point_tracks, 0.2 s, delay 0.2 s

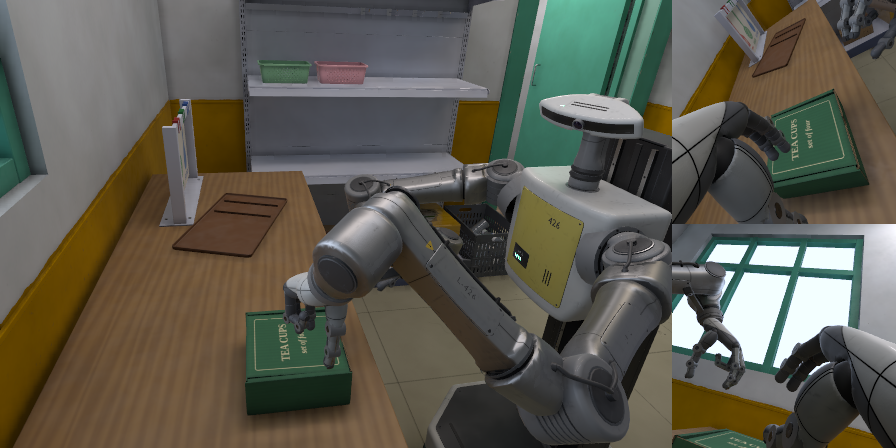R 81 96 888, -63 62 -47, -42 -78 -46, 47, tips 14 20 134, 26 83 135, 7 82 135, -11 44 72. L -27 172 676, -4 90 43, 50 39 -77, 69, tips 12 -8 134, 26 -93 136, 7 -93 135, -11 -44 72. Base. Camera 619, 4 -90 -43
0: (410.3, 233.4, 0.944)
1: (382.9, 284.3, 0.903)
2: (369.9, 259.4, 0.872)
3: (0.014, 0.020, 0.134)
4: (0.026, 0.083, 0.135)
5: (0.007, 0.082, 0.135)
6: (-0.011, 0.044, 0.072)
10: (318.9, 269.4, 0.625)
11: (331.6, 357.1, 0.642)
12: (303.4, 322.0, 0.710)
13: (0.012, -0.008, 0.134)
14: (0.026, -0.093, 0.136)
15: (0.007, -0.093, 0.135)
16: (-0.011, -0.044, 0.072)
base: (0.000, 0.000, 0.000)

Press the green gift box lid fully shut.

0: (410.5, 232.4, 0.946)
1: (383.2, 283.2, 0.905)
2: (370.2, 258.2, 0.874)
3: (0.014, 0.019, 0.134)
10: (321.2, 269.2, 0.618)
11: (334.2, 357.8, 0.635)
12: (305.4, 322.2, 0.704)
14: (0.026, -0.094, 0.136)
15: (0.007, -0.094, 0.135)
